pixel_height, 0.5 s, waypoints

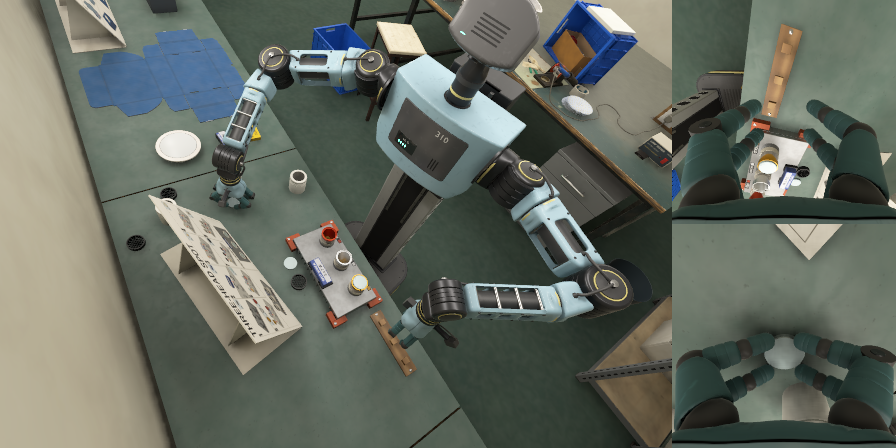R -160 945 620, 0 100 0, -99 0 15, 16, tips 19 -16 109, 19 16 109, -19 19 110, -19 -18 110. L 334 792 204, 0 100 0, -70 0 -72, 46, tips 19 31 131, 19 -31 131, -19 -32 131, -19 31 131. Base. Camera 944, 17 84 52, 98 -19 0

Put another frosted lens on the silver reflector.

R233201014500500500485t500502498i500496497m500494496r500505497 L404327152500500500501t501500500i500500500m500500500r500500500
